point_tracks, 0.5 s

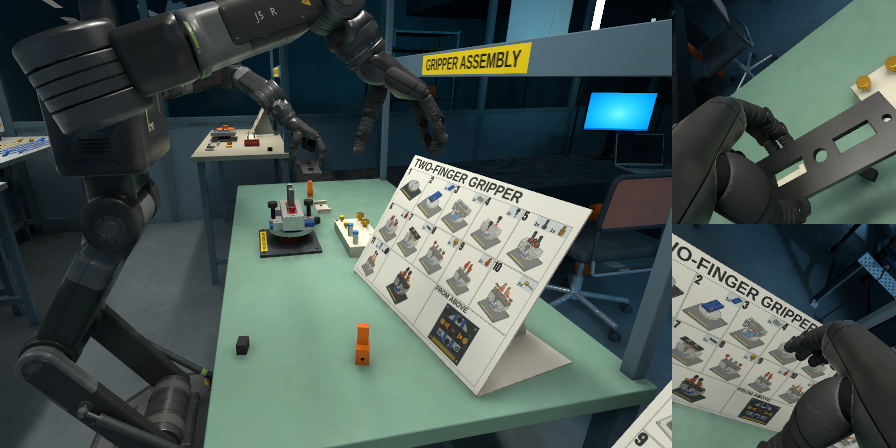R 93 -121 604, 0 94 35, 98 -7 19, 96, tips 15 -12 123, 21 106 124, 4 106 125, -13 107 122, -28 104 102. L -86 -190 1194, 1 95 31, -98 7 -18, 48, tips 15 -15 124, 23 -78 125, 6 -78 125, -10 -42 56, -22 -42 51. Base. Camera 429, 0 -94 -35
0: (399.0, 62.0, 0.561)
1: (358.4, 146.6, 0.593)
2: (429.1, 144.1, 0.615)
3: (0.015, -0.012, 0.123)
4: (0.021, 0.106, 0.124)
5: (0.004, 0.106, 0.125)
6: (-0.013, 0.107, 0.122)
7: (-0.028, 0.104, 0.102)
10: (305.7, 121.1, 1.156)
11: (296.0, 161.8, 1.187)
12: (317.8, 160.9, 1.200)
13: (0.015, -0.015, 0.124)
14: (0.023, -0.078, 0.125)
15: (0.006, -0.078, 0.125)
16: (-0.010, -0.042, 0.056)
17: (-0.022, -0.042, 0.051)
base: (0.000, 0.000, 0.000)

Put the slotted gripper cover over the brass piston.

0: (399.1, 61.8, 0.561)
1: (358.7, 146.5, 0.592)
2: (429.4, 143.8, 0.614)
10: (291.9, 121.1, 1.046)
11: (284.1, 166.0, 1.075)
12: (303.2, 165.3, 1.085)
13: (0.017, -0.050, 0.114)
14: (0.023, -0.060, 0.122)
15: (0.005, -0.061, 0.120)
16: (-0.011, -0.042, 0.057)
17: (-0.021, -0.041, 0.051)
